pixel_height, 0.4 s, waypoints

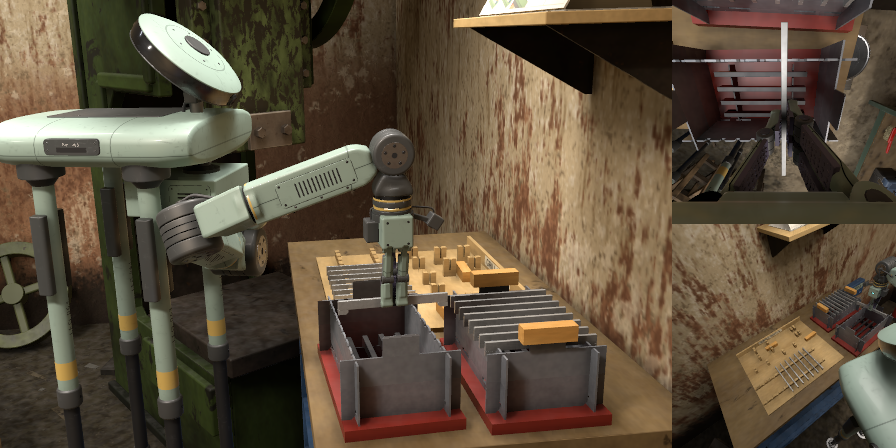R 84 433 1147, 0 100 1, 14 1 -99, 5. Base. Camera 630, -1 26 97, 100 3 0

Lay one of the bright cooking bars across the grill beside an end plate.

R396324166499499500495 B500500500
